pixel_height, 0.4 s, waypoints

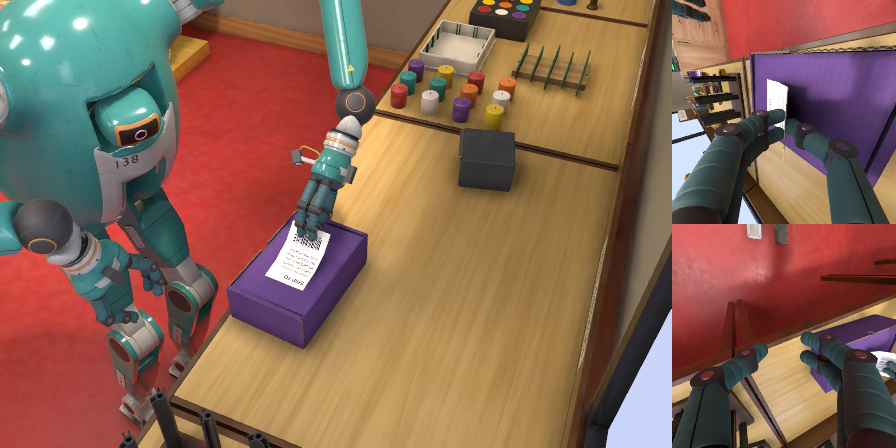R -314 809 692, 30 92 24, 49 -37 79, 35, tips 0 -27 146, 12 26 147, -12 26 147. L -52 812 853, -35 69 -64, 33 73 60, 0, tips 0 9 144, 12 -6 146, -12 -6 146. Base. Camera 933, 0 68 73, 100 1 0

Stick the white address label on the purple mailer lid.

R140300124500500500501t500500500i500500500m500500500 L310228123527500485523t500517500i500484500m500484500 B500500500
